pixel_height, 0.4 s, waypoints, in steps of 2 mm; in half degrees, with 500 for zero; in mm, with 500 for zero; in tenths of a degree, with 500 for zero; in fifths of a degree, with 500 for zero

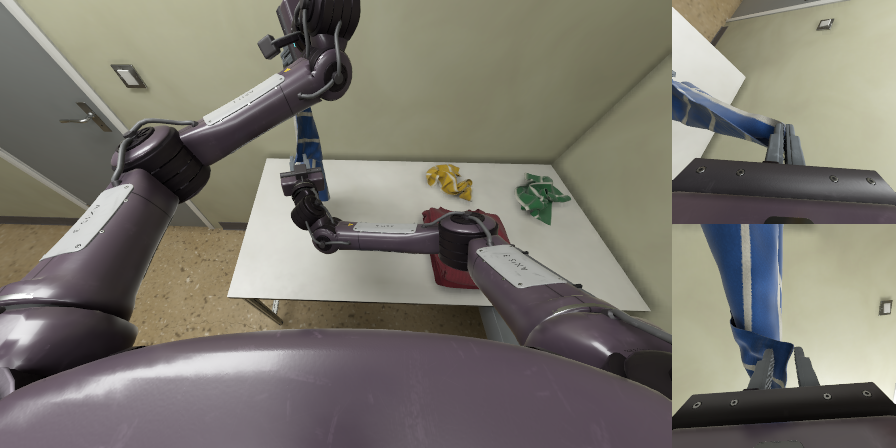R -110 458 515, -21 7 97, -98 0 -21, 27. L -106 221 572, -48 55 69, -31 -84 45, 2. Base. Head 0 57. Camera 1637, 0 84 54, 100 0 0

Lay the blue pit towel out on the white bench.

R298159590500500500473 L287057708500501500498 B500500500
